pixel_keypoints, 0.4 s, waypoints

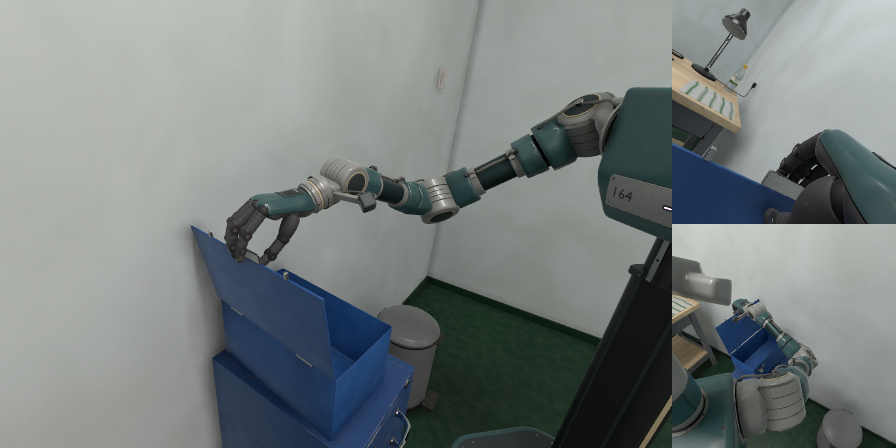R -137 53 533, -49 87 1, -63 -35 -69, 28, tips 15 26 125, 21 68 126, 4 69 126, -12 70 122, -27 72 109. Camera 612, 6 -92 -39

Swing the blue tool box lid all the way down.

R467444546435538523426532560t503529490i499484495m500491497r500493499l500496500
